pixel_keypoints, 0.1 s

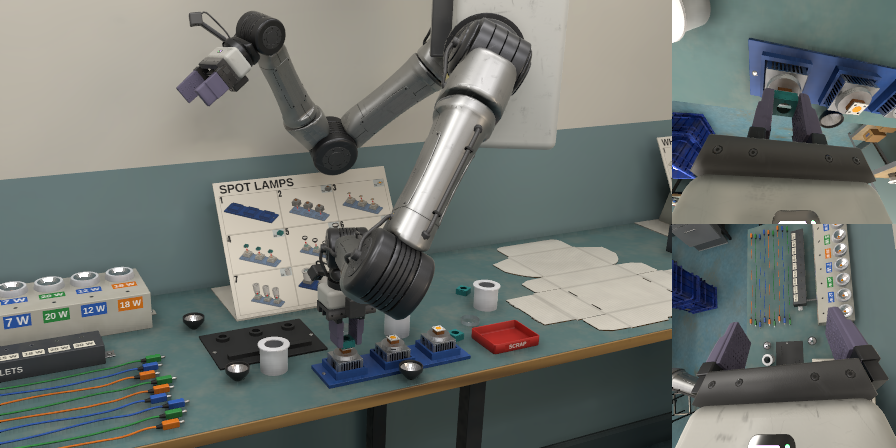R -261 -245 1546, -67 70 -23, -49 -18 85, 94. L 18 206 1517, -1 95 32, 91 -12 39, 26. Base. Camera 746, 1 -95 -31

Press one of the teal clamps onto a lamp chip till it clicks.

L510582502518670501500675503
